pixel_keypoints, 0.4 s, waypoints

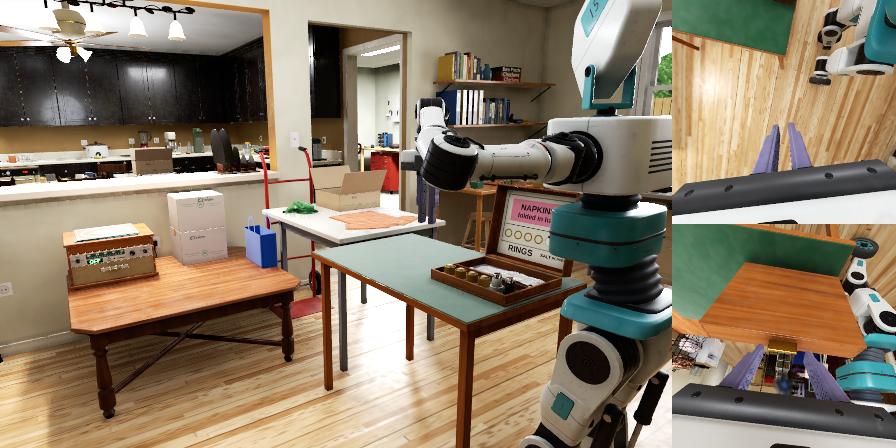R 793 -178 1706, -64 72 -25, 52 17 -84, 74. L 227 -14 1123, 1 98 22, 79 12 -60, 16. Base. Camera 578, -2 -98 -21

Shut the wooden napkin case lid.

R719404496691435497714439496 L591418500
